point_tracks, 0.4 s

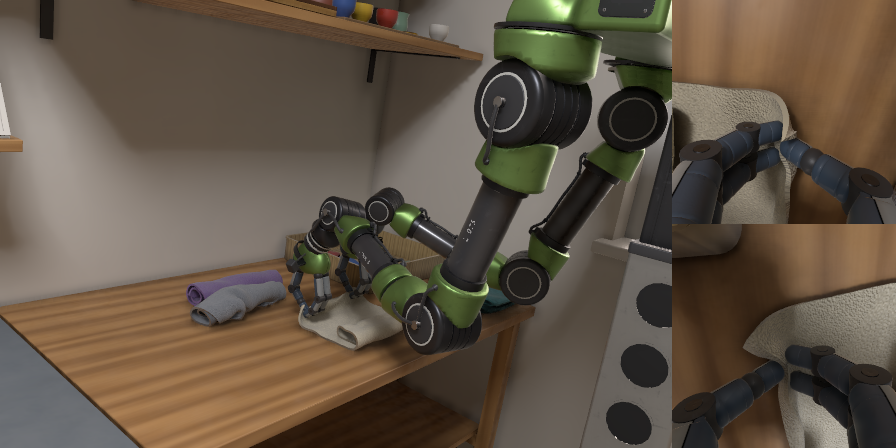R 40 164 1473, -9 98 19, 74 19 -64, 1, tips 0 -8 141, 12 9 144, -12 10 144. L -63 189 1335, -9 98 19, -80 -19 57, 0, tips 0 6 141, 12 -8 144, -12 -9 145. Base. Camera 533, 13 -96 -23
0: (356.1, 242.7, 1.450)
1: (348.3, 289.4, 1.480)
2: (354.7, 291.6, 1.467)
3: (0.000, -0.008, 0.141)
4: (0.012, 0.009, 0.144)
5: (-0.012, 0.010, 0.144)
10: (310.7, 256.0, 1.311)
11: (302.8, 307.3, 1.340)
12: (309.8, 309.7, 1.329)
13: (0.000, 0.006, 0.141)
14: (0.012, -0.008, 0.144)
15: (-0.012, -0.009, 0.145)
base: (0.000, 0.000, 0.000)

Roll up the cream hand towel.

0: (367.7, 229.8, 1.423)
1: (358.7, 277.1, 1.455)
2: (365.1, 279.5, 1.442)
3: (0.000, 0.008, 0.133)
4: (0.012, -0.005, 0.138)
5: (-0.012, -0.004, 0.138)
10: (320.6, 245.7, 1.290)
11: (310.6, 297.3, 1.321)
12: (317.7, 300.1, 1.310)
13: (0.000, -0.010, 0.133)
14: (0.012, 0.007, 0.137)
15: (-0.012, 0.006, 0.137)
